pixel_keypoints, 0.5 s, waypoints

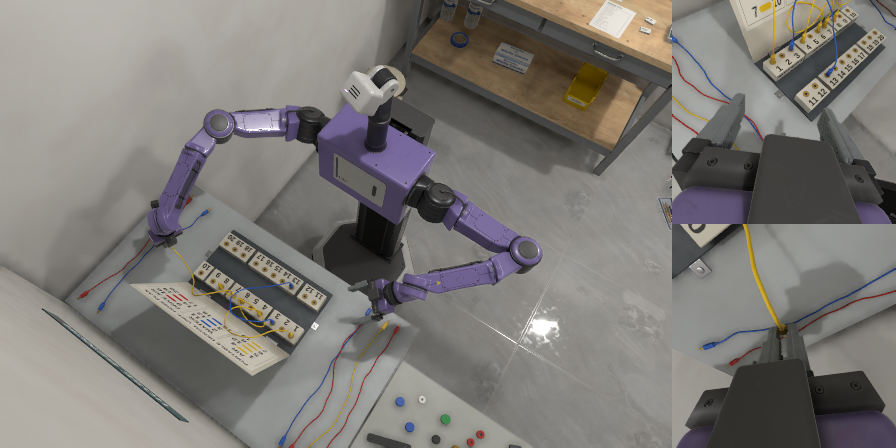R -572 61 1629, -27 35 90, -77 48 -42, 11. L 58 247 1463, -79 33 51, -9 -89 45, 94. Base. Camera 2477, 1 -44 -90

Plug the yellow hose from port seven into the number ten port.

R337489493353533465347537470 L551604500 B500500500
